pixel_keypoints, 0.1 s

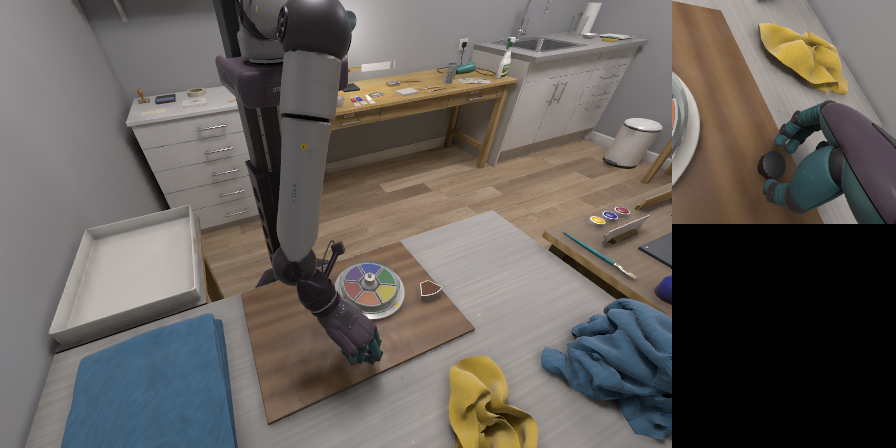R 41 252 614, 3 76 64, 86 30 -40, 38, tips 15 20 124, 24 73 126, 6 73 125, -10 40 66, -22 39 59. Base. Camera 638, -3 -77 -64

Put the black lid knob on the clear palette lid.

R520638516509678511530694517t500507500i500495500m500493500r500500500l500500500 B500500500
